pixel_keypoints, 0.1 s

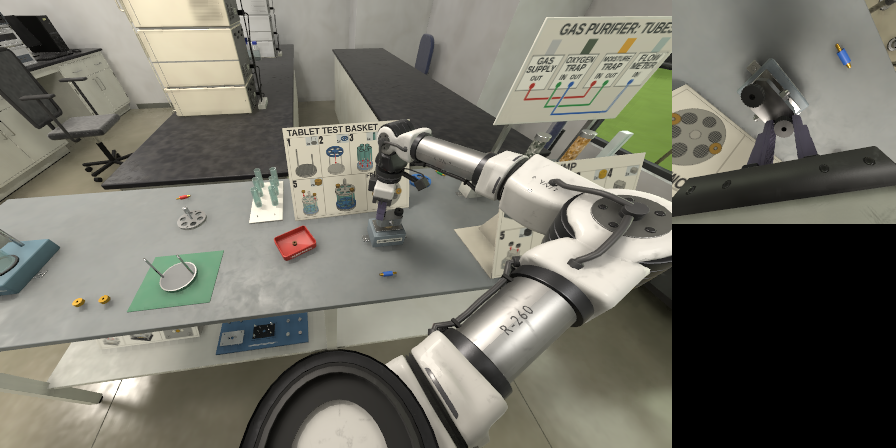R 132 -34 653, 0 70 72, -34 67 -66, 25. Base. Camera 558, 0 -70 -72

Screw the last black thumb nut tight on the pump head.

R551429501546478488542483514 B500500500
